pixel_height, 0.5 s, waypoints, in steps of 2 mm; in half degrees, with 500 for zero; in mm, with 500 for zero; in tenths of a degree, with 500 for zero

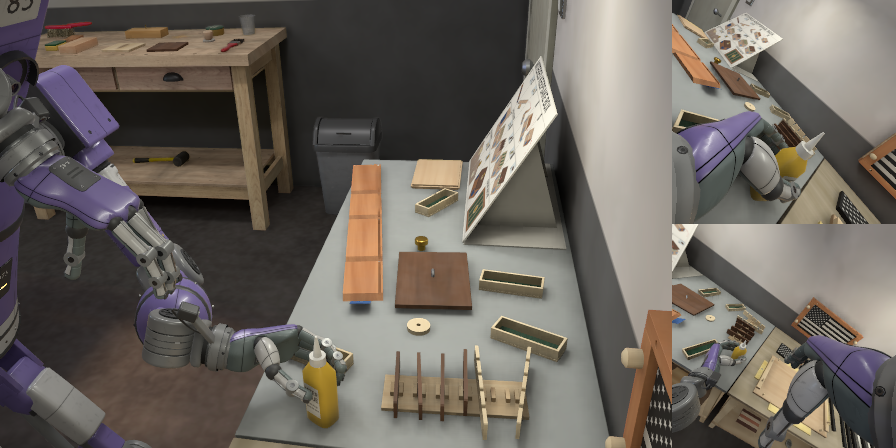R -253 348 586, 0 100 0, 98 0 -21, 96, tips 15 -12 123, 21 106 124, 4 106 125, -13 107 122. L -56 582 668, 70 28 -66, -68 -2 -73, 50, tips 15 -14 125, 21 -79 125, 4 -80 125, -12 -79 121. Base. Camera 1507, -3 46 89, 100 6 0

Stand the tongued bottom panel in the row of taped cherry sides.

R120271579500500500500 L289340481500500500540t500520500i500480500m500480500r500480500 B500500500
